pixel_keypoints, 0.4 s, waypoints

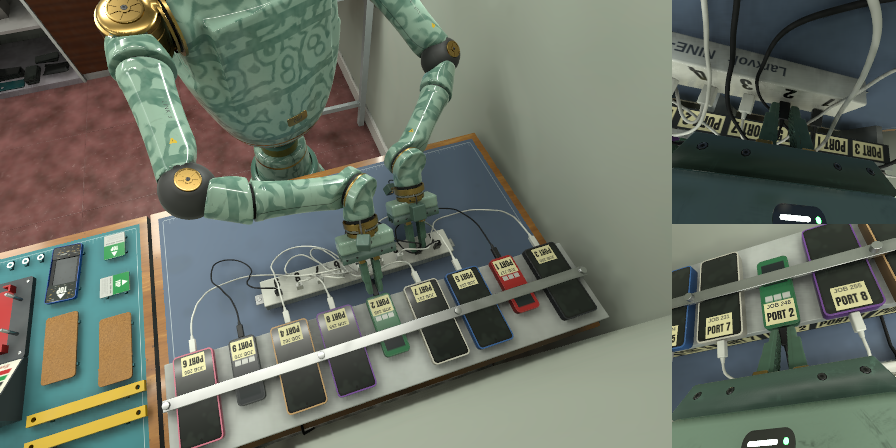R 79 129 728, 22 93 30, -96 27 -13, 11. L 198 52 850, 21 93 31, 96 -26 13, 15. Base. Camera 832, -1 -47 -88

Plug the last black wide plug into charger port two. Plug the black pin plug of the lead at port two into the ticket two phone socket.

R526511501547586502527595499 L573461499589526500571534497
